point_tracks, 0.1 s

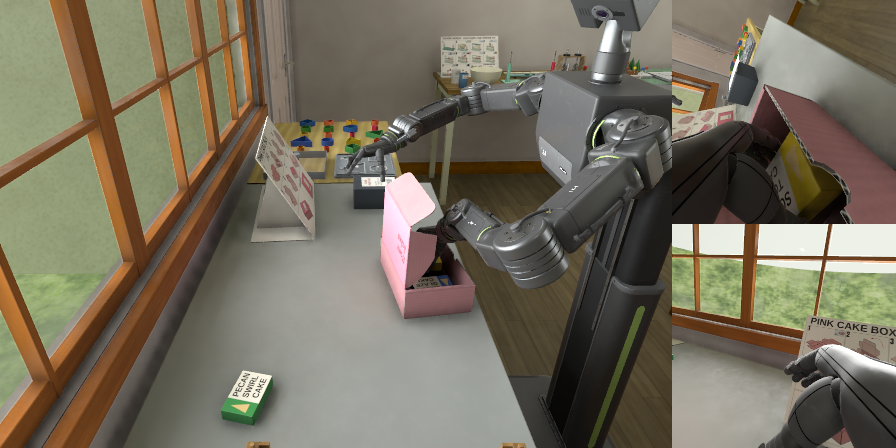R 87 -142 1326, -21 96 -20, -96 -24 -17, 81, tips 13 -10 103, 17 89 104, 3 89 105, -11 91 103, -24 88 86. L 227 91 1211, -40 83 38, 14 47 -87, 73, tips 13 3 104, 18 -82 105, 4 -82 105, -10 -83 102, -23 -80 90. Base. Camera 706, -2 -88 -48
0: (373.4, 134.5, 1.350)
1: (382.0, 177.8, 1.334)
2: (348.6, 168.6, 1.317)
3: (0.013, -0.010, 0.103)
4: (0.017, 0.089, 0.104)
5: (0.003, 0.089, 0.105)
6: (-0.011, 0.091, 0.103)
7: (-0.024, 0.088, 0.086)
10: (444.9, 219.4, 1.165)
11: (427.9, 267.9, 1.170)
12: (416.9, 248.7, 1.251)
13: (0.013, 0.003, 0.104)
14: (0.018, -0.082, 0.105)
15: (0.004, -0.082, 0.105)
16: (-0.010, -0.083, 0.102)
17: (-0.023, -0.080, 0.090)
base: (0.000, 0.000, 0.000)

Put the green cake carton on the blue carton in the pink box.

0: (373.5, 134.5, 1.350)
1: (382.1, 177.8, 1.334)
2: (348.7, 168.6, 1.317)
3: (0.013, -0.011, 0.104)
7: (-0.023, 0.088, 0.085)
10: (447.0, 201.6, 1.141)
11: (429.7, 251.2, 1.146)
12: (418.4, 232.8, 1.228)
13: (0.013, 0.004, 0.104)
17: (-0.024, -0.082, 0.089)
